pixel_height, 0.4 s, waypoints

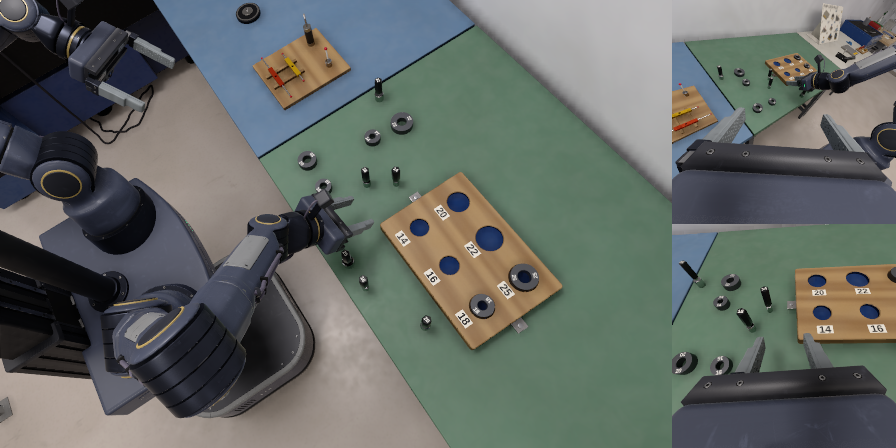R -70 841 362, 63 63 45, 59 -1 -81, 55. L -414 615 541, 82 49 -30, -22 -22 -95, 110. Base. Camera 925, -12 92 37, 99 13 0

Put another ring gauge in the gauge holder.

R312180070500470501500 L152081311 B500500500
